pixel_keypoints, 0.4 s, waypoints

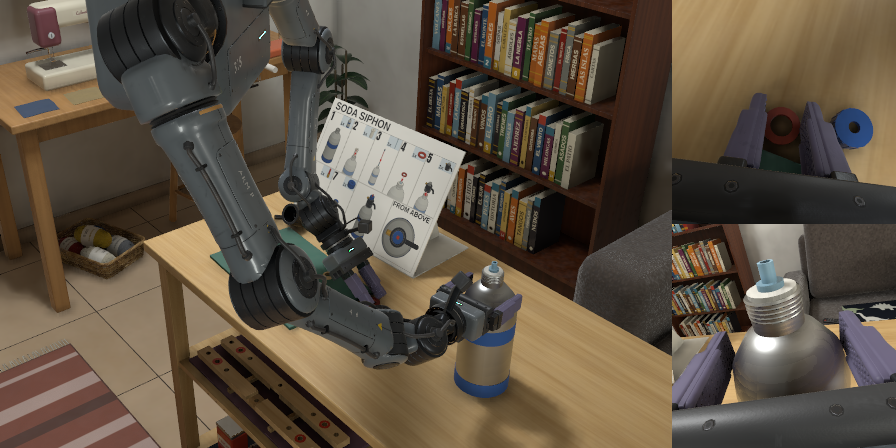R 273 120 1498, 67 -32 68, 74 34 -57, 91. L 78 154 1799, 55 83 -6, -65 39 -65, 31. Base. Camera 1847, 0 -86 -51

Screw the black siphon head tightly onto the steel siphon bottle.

R614640500629584498678617502 L518503460547579467553573456
